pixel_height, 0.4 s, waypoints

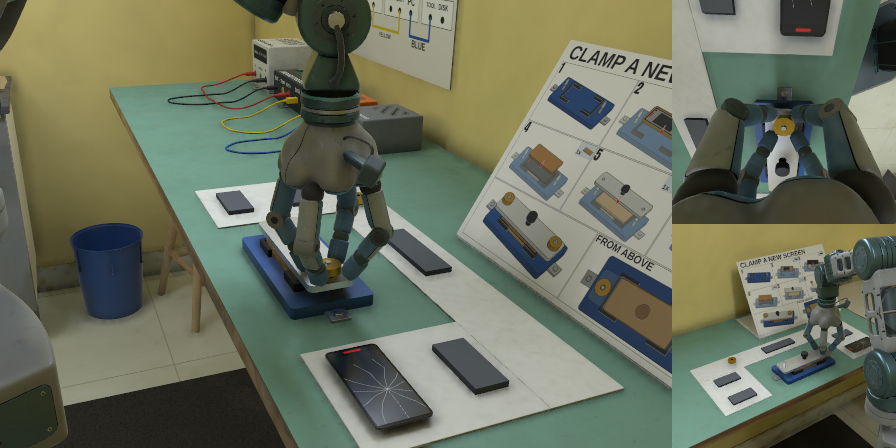R -2 332 688, 0 100 0, -93 0 36, 33, tips 0 -26 157, 26 0 157, 0 26 157, -26 0 157. Base. Camera 387, 1 39 92, 100 -2 0

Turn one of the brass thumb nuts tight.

R327260055500474500499t500500500i499500500m500500500r500500500 B500500500
